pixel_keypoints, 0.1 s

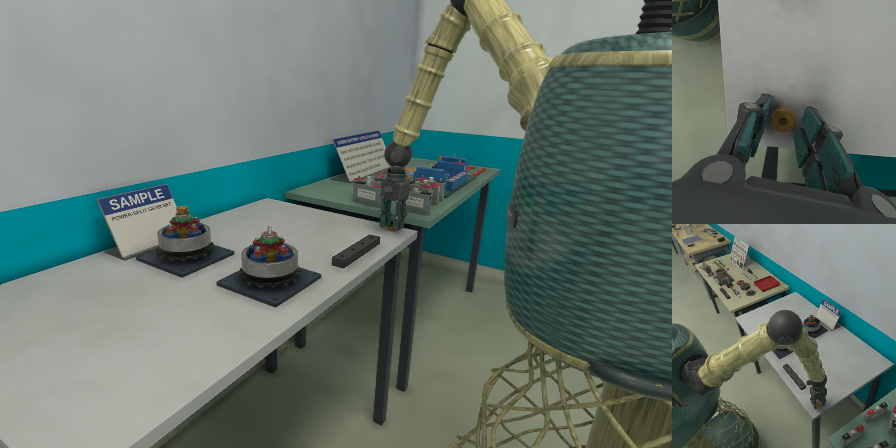R 187 -4 1424, -4 94 33, -74 -25 62, 40. Base. Camera 483, 3 -94 -33

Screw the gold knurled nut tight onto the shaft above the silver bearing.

R558447500562502500547495500 B500500500
